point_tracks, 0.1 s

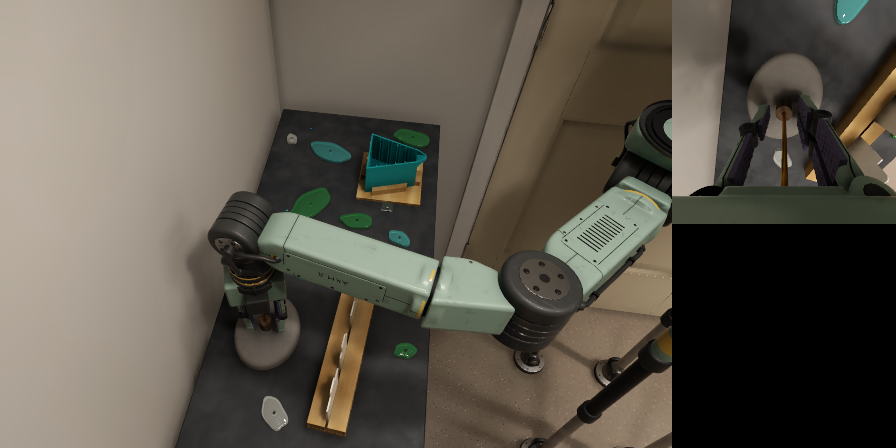R -117 153 856, 0 61 80, 99 -13 10, 35. Camera 840, 0 -60 -80
0: (254.3, 278.4, 0.760)
1: (246.3, 319.4, 0.853)
2: (280.2, 314.3, 0.858)

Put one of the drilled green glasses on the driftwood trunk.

0: (253.8, 275.3, 0.755)
1: (245.8, 316.7, 0.848)
2: (279.9, 311.9, 0.853)
